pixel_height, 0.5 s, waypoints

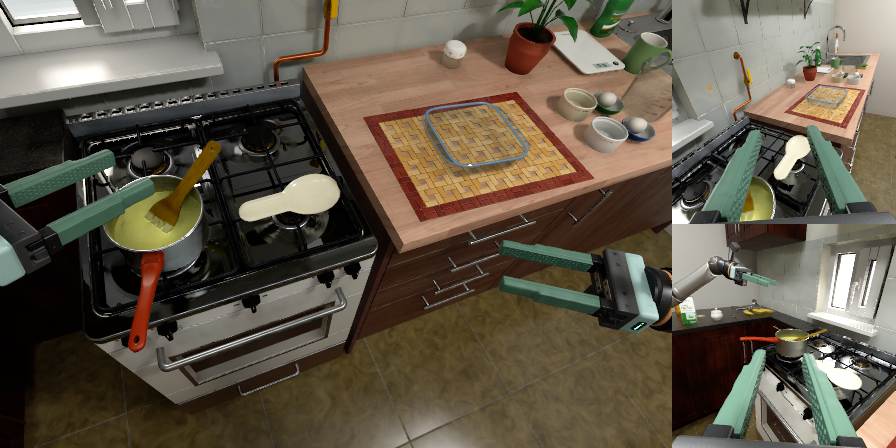R 237 379 214, -96 9 25, 26 6 96, 40. L -195 322 270, 56 23 80, 82 1 -58, 50. Camera 673, 7 82 57, 100 -9 0

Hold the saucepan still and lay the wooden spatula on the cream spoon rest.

R375275289436499513500 L141124352470503523500
